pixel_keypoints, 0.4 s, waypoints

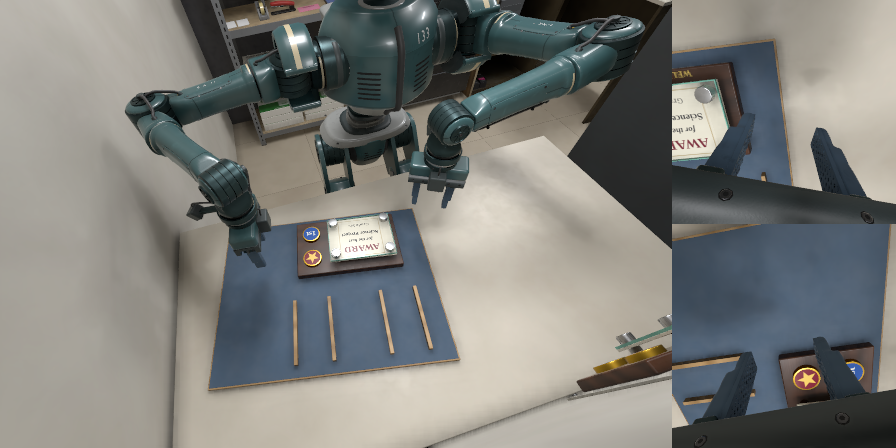R -165 55 657, 8 58 81, -16 -79 59, 56. L 216 -55 698, 8 58 81, 97 15 -20, 55. Base. Camera 685, -8 -58 -81

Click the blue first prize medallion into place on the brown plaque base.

done
